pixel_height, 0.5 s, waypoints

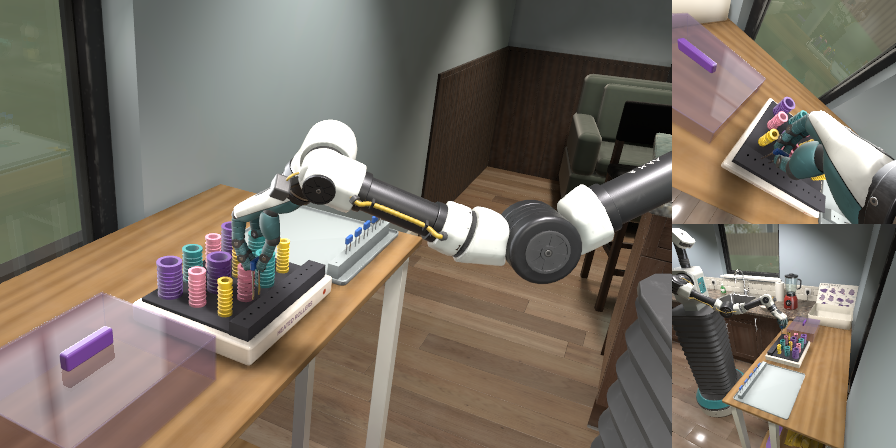R -91 447 855, 0 100 0, -90 0 43, 3, tips 15 38 124, 24 56 126, 6 57 125, -10 42 56, -22 42 51. Base. Camera 601, 3 40 92, 100 -7 0

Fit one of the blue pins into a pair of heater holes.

R247273140500500500497t502514495i498493497m499493497r500499501l500500500 B500500500
